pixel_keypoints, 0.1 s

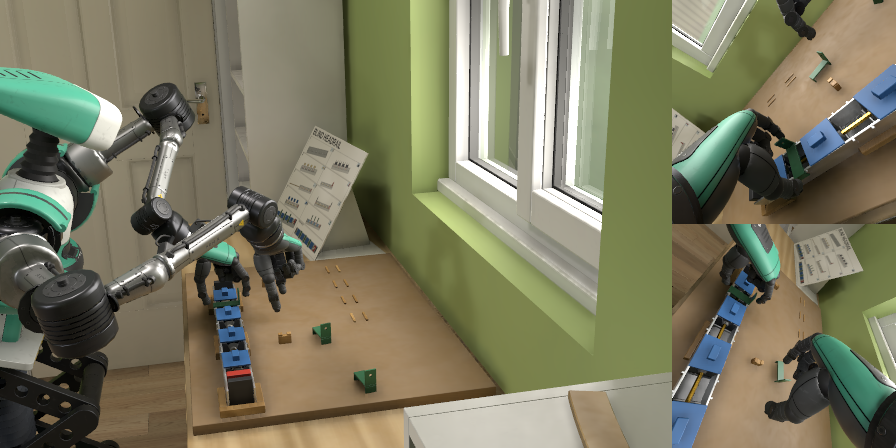R -101 127 1454, 20 94 28, 7 -30 95, 41, tips 15 9 125, 15 85 126, 6 44 74, -10 40 66, -21 39 59. L -218 141 1623, 13 88 47, -97 21 -12, 42, tips 14 -7 125, 14 -85 126, 6 -44 66, -10 -42 59, -22 -41 53. Base. Camera 686, -4 -95 -30

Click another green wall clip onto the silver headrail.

R428511500440613502445596498t500500500i500500500m500500500r500500500l500500500 L378506495374590496406580495t502499500i500498500m500500506r500500504l501502505 B500500500
